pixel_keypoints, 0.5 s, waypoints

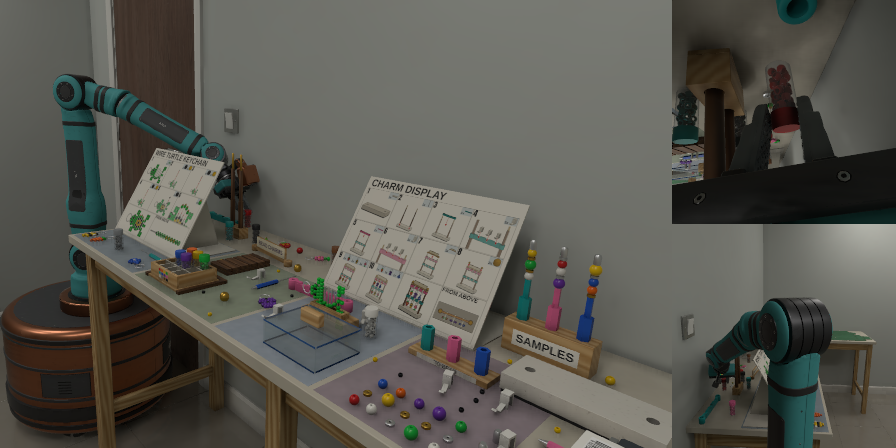R -306 -41 1677, 50 85 -15, 53 -17 83, 24. Base. Camera 1233, 5 -97 -23

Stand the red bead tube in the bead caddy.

R376383486393427496397426485 B500500500
